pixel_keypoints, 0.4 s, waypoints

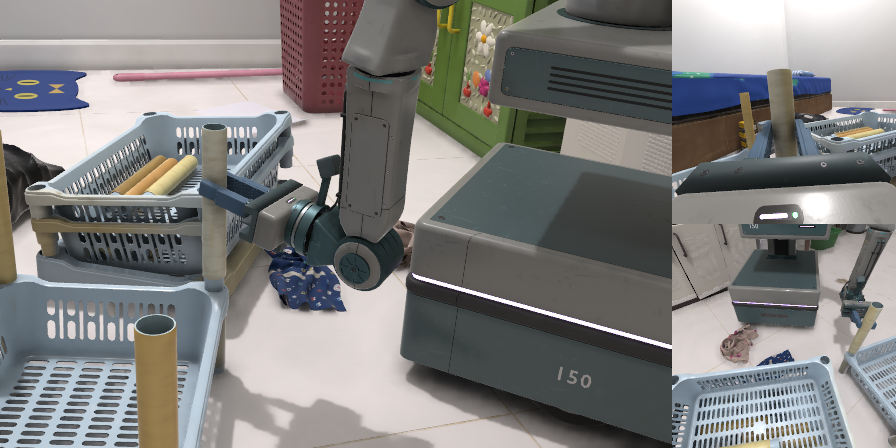R -153 -51 1033, -86 -40 31, 45 -33 83, 31. Camera 672, 7 -91 -41

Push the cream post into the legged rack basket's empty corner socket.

R459517508378465520386458496
